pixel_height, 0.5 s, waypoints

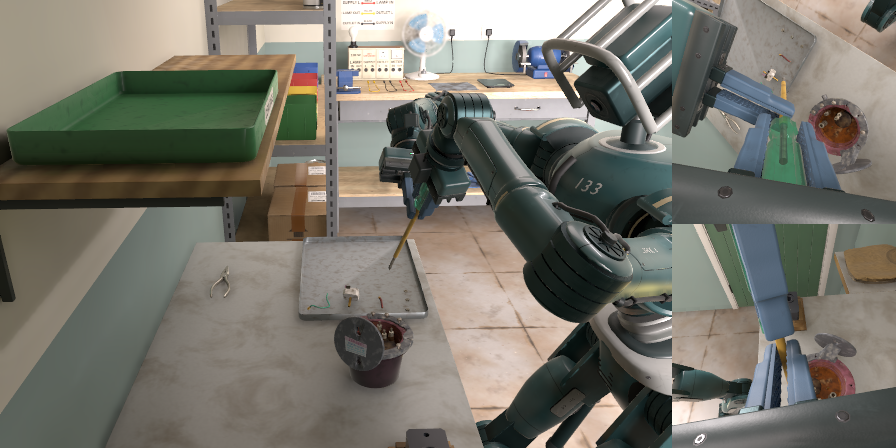R 136 393 978, 2 55 -83, -98 -13 -11, 8. L 143 366 953, -16 82 55, 26 57 -78, 26. Base. Camera 703, 0 39 92, 100 1 0

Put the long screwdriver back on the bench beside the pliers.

R415209310500500500492 L423200337500501499518
